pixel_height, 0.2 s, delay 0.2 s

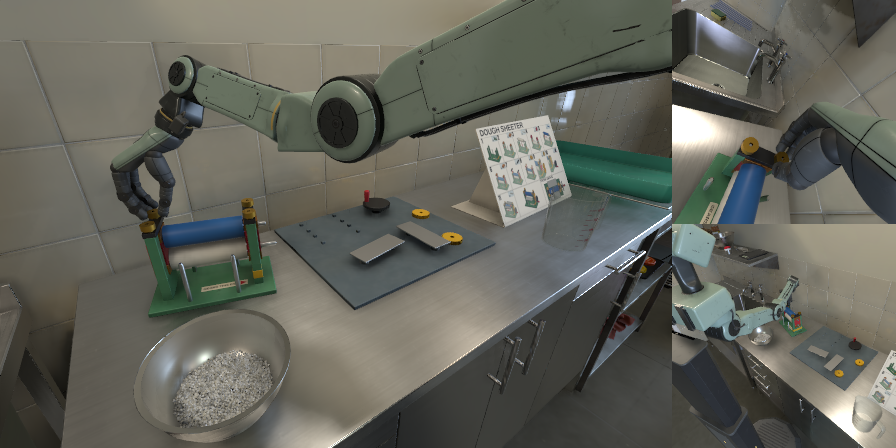R -370 258 595, 0 100 -1, -99 0 -11, 16, tips 19 38 148, 27 74 150, 5 73 150, -16 69 146. Base. Camera 448, -1 45 89, 100 2 0

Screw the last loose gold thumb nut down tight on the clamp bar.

R151208189500557500485t505531488i500480493m501490496r500500500
